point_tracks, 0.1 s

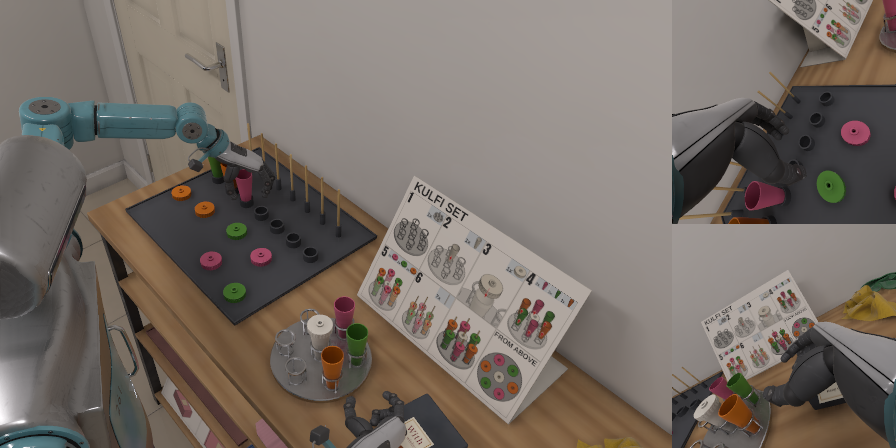R 57 294 1079, -19 -36 91, 98 -12 15, 29, tips 15 16 124, 15 77 125, 6 43 74. L -201 -72 1500, 0 75 67, -98 12 -14, 55, tips 15 -12 124, 21 -81 125, 4 -82 125. Base. Camera 1083, 1 -74 -67
0: (387.8, 448.1, 0.970)
1: (354.8, 401.6, 1.075)
2: (383.5, 396.8, 1.083)
3: (0.015, 0.016, 0.124)
4: (0.015, 0.077, 0.125)
5: (0.006, 0.043, 0.074)
10: (243.6, 149.6, 1.420)
11: (232.3, 194.0, 1.495)
12: (264.5, 190.2, 1.505)
13: (0.015, -0.012, 0.124)
14: (0.021, -0.081, 0.125)
15: (0.004, -0.082, 0.125)
base: (0.000, 0.000, 0.000)

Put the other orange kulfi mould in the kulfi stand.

0: (387.8, 448.1, 0.969)
1: (354.8, 401.6, 1.075)
2: (383.4, 396.8, 1.083)
3: (0.016, 0.017, 0.124)
5: (0.006, 0.044, 0.073)
10: (236.7, 137.0, 1.458)
11: (226.0, 181.5, 1.531)
12: (257.4, 176.7, 1.545)
13: (0.015, -0.011, 0.124)
14: (0.021, -0.082, 0.125)
15: (0.005, -0.081, 0.125)
